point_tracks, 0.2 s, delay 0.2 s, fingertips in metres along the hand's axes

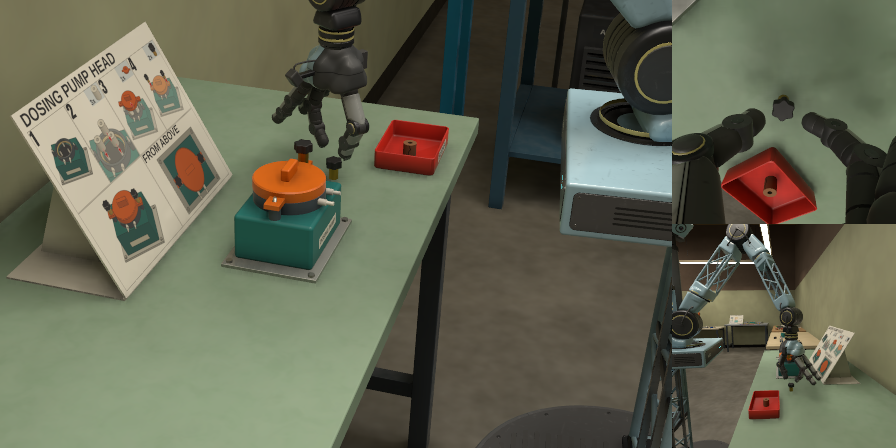R -4 -144 1883, -2 88 48, -62 -39 68, 38, tips 0 -32 176, 30 122 160, 0 29 178, -30 124 158. Camera 856, 3 -88 -48
0: (334.2, 74.2, 1.826)
1: (343.1, 145.2, 1.864)
2: (322.4, 134.0, 1.903)
3 thumb: (0.000, -0.032, 0.176)
4 index: (0.030, 0.122, 0.160)
5 middle: (0.000, 0.029, 0.178)
6 ring: (-0.030, 0.124, 0.158)

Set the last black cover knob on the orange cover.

0: (334.1, 91.3, 1.841)
1: (340.9, 161.2, 1.880)
2: (324.3, 150.3, 1.917)
3 thumb: (0.000, -0.029, 0.176)
4 index: (0.030, 0.125, 0.157)
5 middle: (0.000, 0.025, 0.178)
6 ring: (-0.030, 0.125, 0.157)
